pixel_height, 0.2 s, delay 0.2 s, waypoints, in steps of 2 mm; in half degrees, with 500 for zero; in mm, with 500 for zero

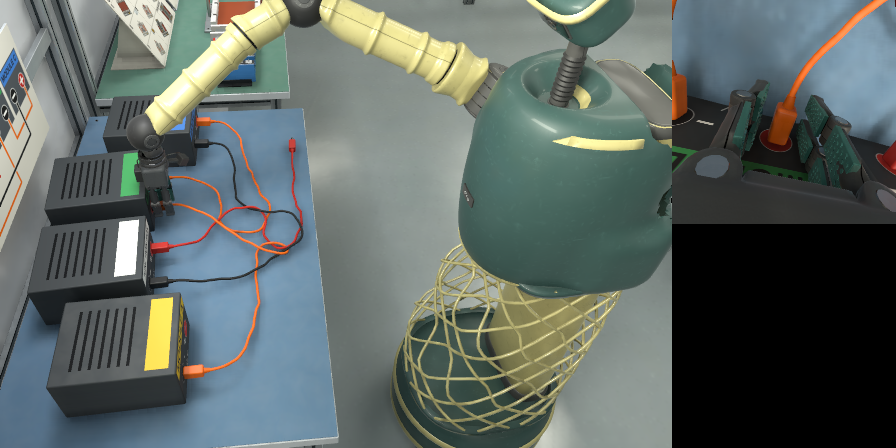R -433 1072 1097, -1 100 -1, 20 -1 -98, 43. Camera 1978, 2 72 69, 100 -2 0

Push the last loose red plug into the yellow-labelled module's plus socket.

R164200458501500500499
